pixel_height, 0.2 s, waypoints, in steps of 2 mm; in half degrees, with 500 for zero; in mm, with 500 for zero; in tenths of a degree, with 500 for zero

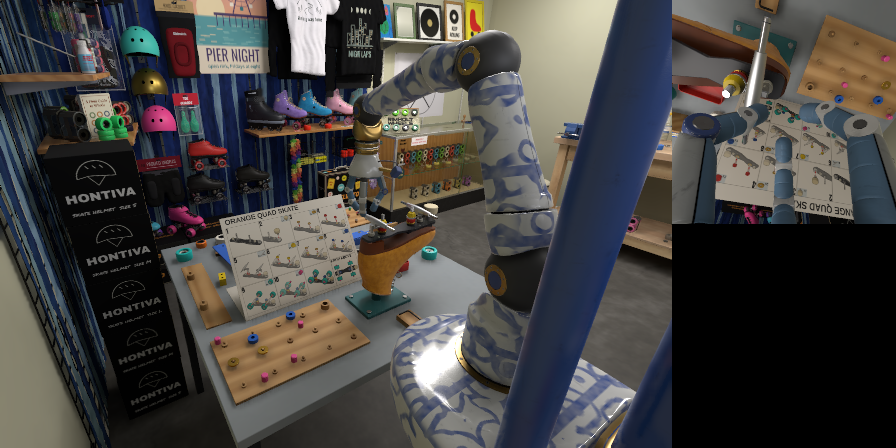R 77 341 884, 0 100 0, -94 0 -33, 34, tips 0 -25 146, 22 13 147, -22 12 146. Base. Camera 1424, 0 40 92, 100 0 0

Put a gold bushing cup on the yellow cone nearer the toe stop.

R344220530499520500501t500499500i501500500m500501500 B500500499
